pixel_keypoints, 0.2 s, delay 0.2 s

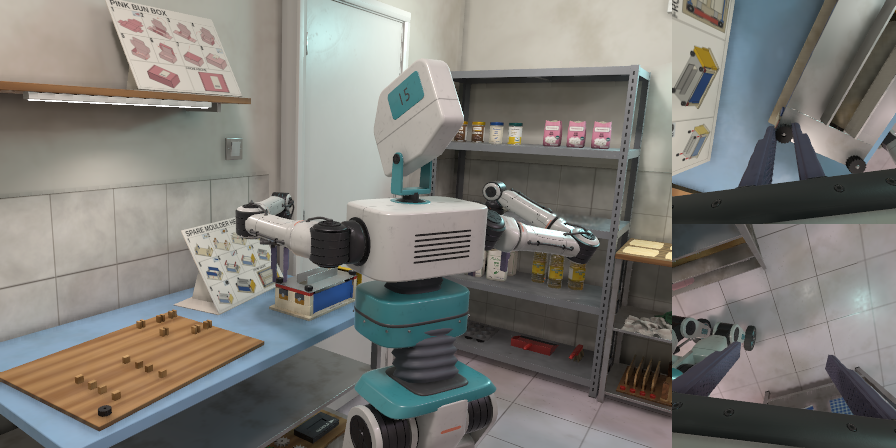R 494 149 1756, -3 98 19, 88 -7 47, 128. L -188 181 1810, -3 98 19, 100 3 -4, 24. Base. Camera 635, 3 -98 -19

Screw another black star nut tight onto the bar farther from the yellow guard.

R653513500 L444527500452579501435579500 B500500500
